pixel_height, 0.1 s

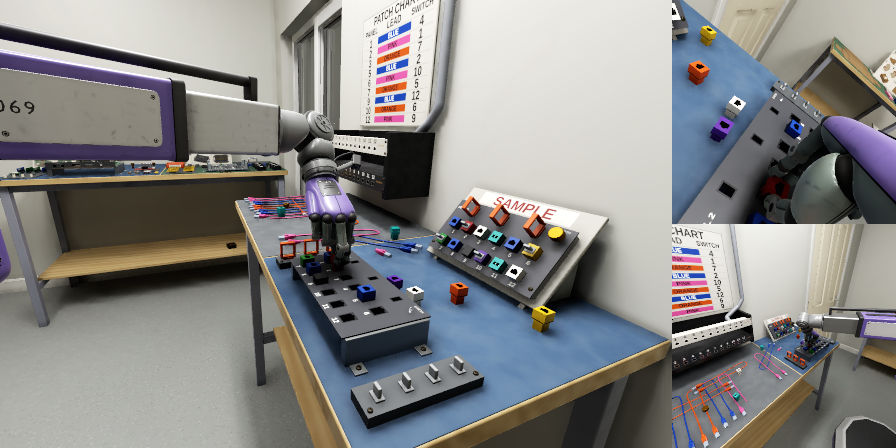R 9 214 517, 1 100 1, 34 0 -94, 14, tips 14 31 122, 24 60 122, 6 61 123, -8 28 65, -17 31 56. Base. Camera 285, 0 29 96, 100 -2 0

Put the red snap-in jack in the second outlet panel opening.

R338257064500500500486t500505498i500498499m500498499r500500499l500500502 B500500500
